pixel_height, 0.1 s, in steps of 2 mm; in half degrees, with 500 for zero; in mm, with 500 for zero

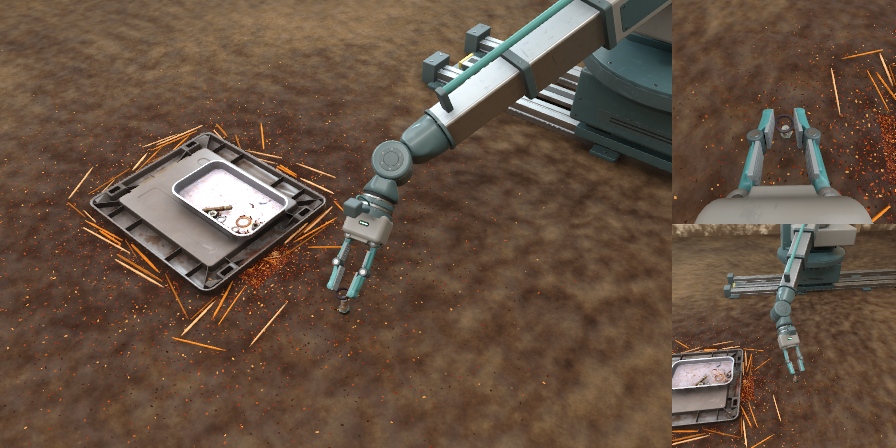R -16 830 719, -40 59 -70, -87 0 49, 25. Camera 898, -3 69 72, 100 4 0

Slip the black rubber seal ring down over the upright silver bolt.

R344286030500500500494
